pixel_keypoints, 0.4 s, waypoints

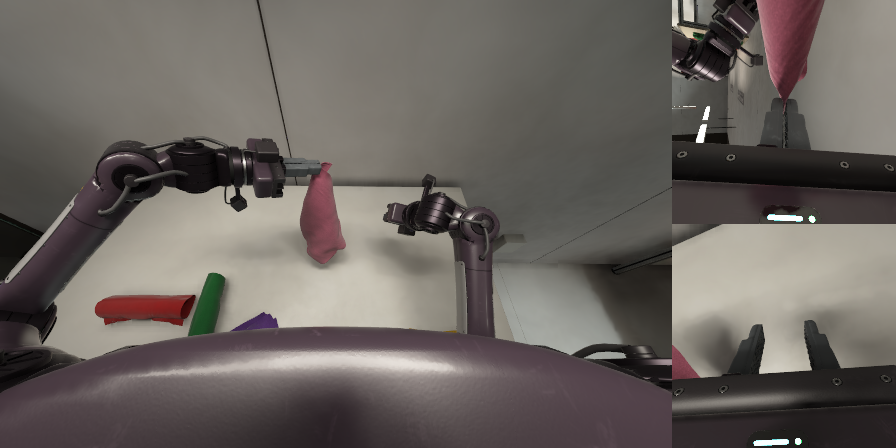R 171 -14 677, -14 3 99, 97 23 13, 41. L -45 -114 466, 89 -11 44, -34 -80 50, 2. Base. Head 0 58. Camera 1641, 0 -53 -85

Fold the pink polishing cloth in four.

R578489512545492502565490512 L415414500475407503480421497 B500500500 E500500
